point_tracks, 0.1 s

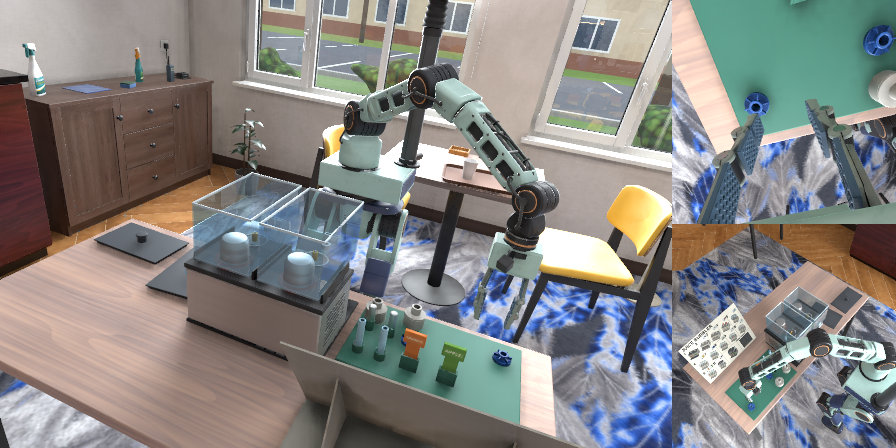R 352 200 974, -12 89 44, -92 -27 28, 53. Base. Camera 691, 11 -89 -44
0: (509.3, 267.4, 0.920)
1: (510.0, 318.3, 0.963)
2: (476.3, 307.5, 0.984)
base: (0.000, 0.000, 0.000)

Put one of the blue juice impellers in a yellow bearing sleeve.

0: (522.9, 282.6, 0.928)
1: (523.4, 332.7, 0.970)
2: (489.6, 321.8, 0.991)
